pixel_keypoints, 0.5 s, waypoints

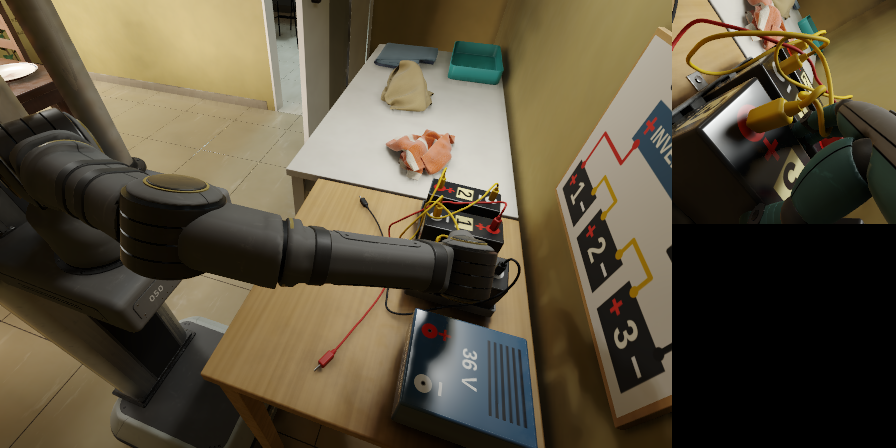R 215 75 570, 25 58 77, 31 -80 51, 58, tips 13 5 105, 19 76 106, 5 76 105. Base. Camera 545, 2 -71 -71

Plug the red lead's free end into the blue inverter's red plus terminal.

R622498501617582503621537493t506554478i498466493m499474495
